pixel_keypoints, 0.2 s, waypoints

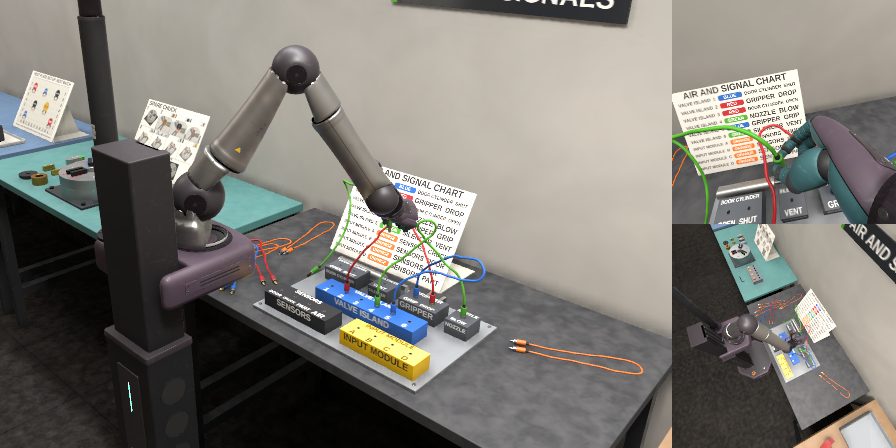R 143 -9 1727, -30 39 87, 92 -14 38, 2, tips 15 34 124, 16 59 126, 6 45 62, -10 43 55, -22 42 51. Base. Camera 1726, 2 -92 -40

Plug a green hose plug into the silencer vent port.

R569502518549529517554528515t503520492i503479491m500500501r500500500l501499502 B500500500
